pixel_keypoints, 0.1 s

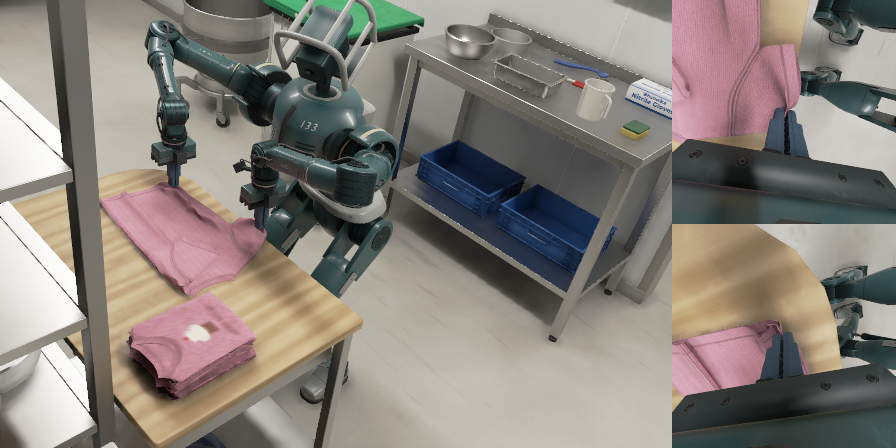R -449 -119 1892, -14 81 57, 77 -27 58, 2. L -194 -2 1761, -14 80 59, 76 -29 58, 3. Base. Camera 1892, 14 -80 -58

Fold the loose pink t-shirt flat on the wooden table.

R336376496335433499340431496 L424431489423488488419490490 B500500500
